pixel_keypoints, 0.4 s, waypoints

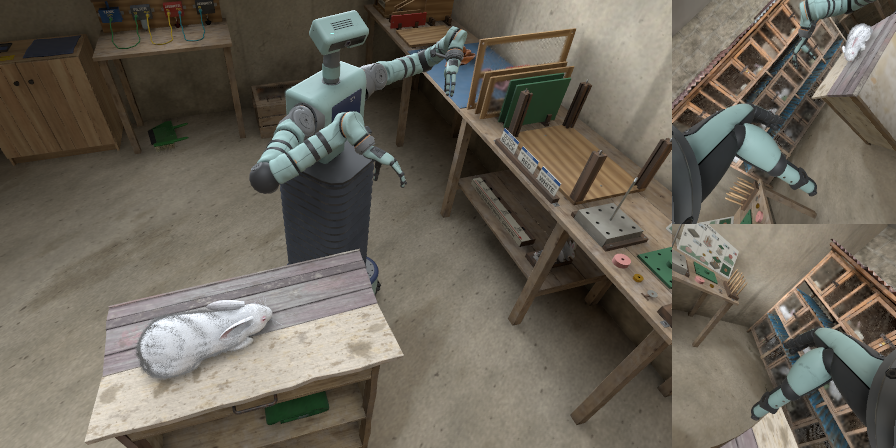R 160 -131 1282, 23 80 55, 76 20 -61, 81, tips 13 -10 103, 18 89 104, 3 90 105. L 415 -494 1594, -5 90 42, 11 -42 90, 81, tips 13 10 103, 18 -89 104, 3 -89 105. Base. Camera 1241, 0 -71 -71

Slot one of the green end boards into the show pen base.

R543383497536433497564440497t500500500i500500500m500500500 L614250495607298496610305496 B515522527
